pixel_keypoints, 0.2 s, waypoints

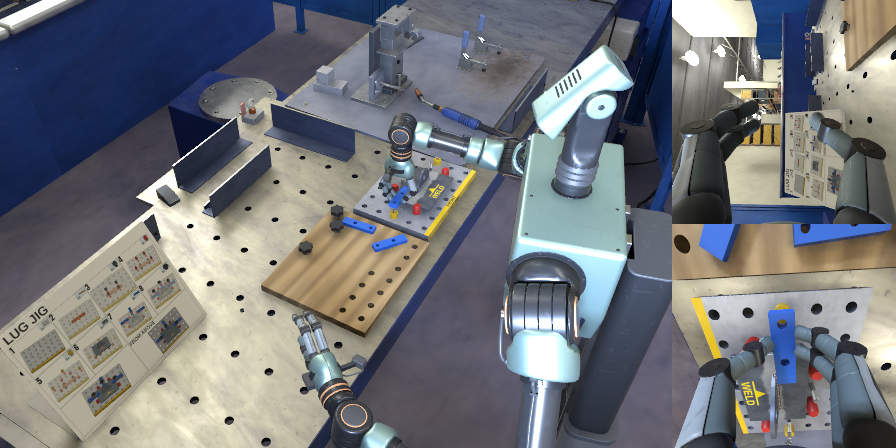R 181 -79 1887, 1 74 67, -85 -35 40, 20, tips 0 -19 145, 12 18 146, -12 18 146. L -67 214 1298, -40 -62 68, -2 74 67, 55, tips 0 37 145, 12 -35 146, -12 -35 146. Base. Camera 1283, -3 -74 -67

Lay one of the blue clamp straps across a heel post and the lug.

R563409500565460501558456498t500525488i500481492m500481491 L490726500467675501467637498i500500500m500500500 B500500500
